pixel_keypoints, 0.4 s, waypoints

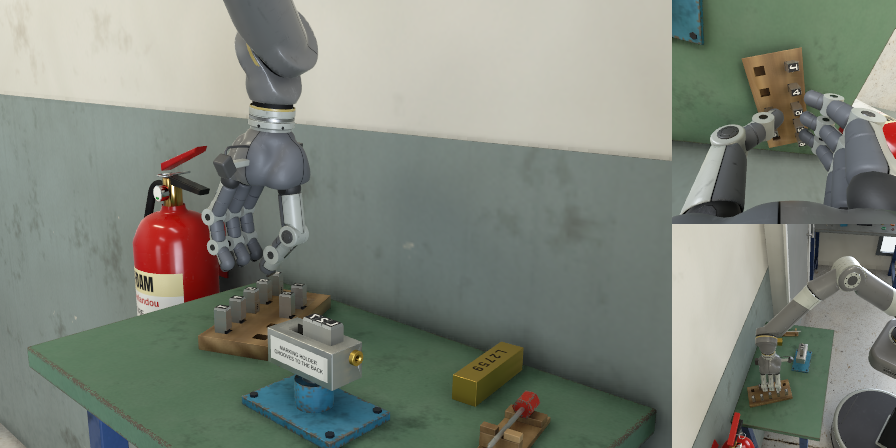R -101 44 957, -10 96 28, -83 -23 51, 22, tips 0 -13 176, 30 34 178, 0 33 178, -30 34 178. Camera 377, 0 -97 -23

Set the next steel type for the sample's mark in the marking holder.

R429441536433569539410560529t500500500i500501501m500500500r500501501
